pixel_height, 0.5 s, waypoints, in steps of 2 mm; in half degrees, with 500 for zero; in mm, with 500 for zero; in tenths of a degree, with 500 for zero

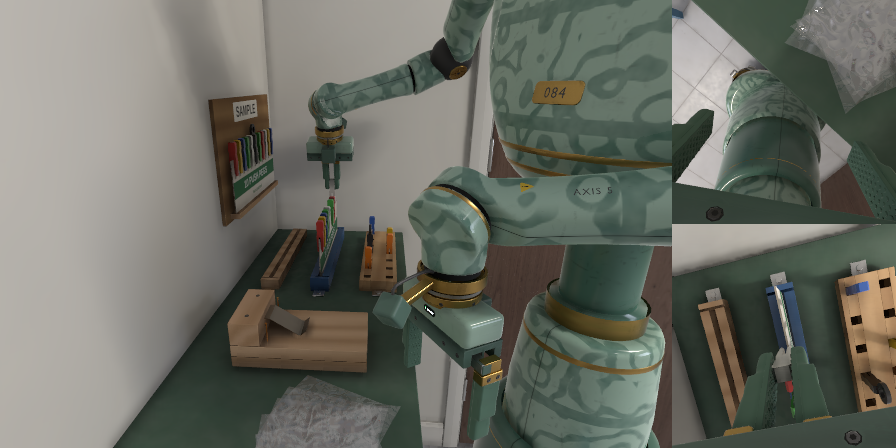R -14 245 1017, 3 97 24, 99 0 -12, 13. L 116 331 373, 0 100 0, -39 0 92, 110. Base. Camera 1245, -1 33 94, 100 2 0

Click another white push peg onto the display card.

R332191488500500500487 L440386457 B500500500
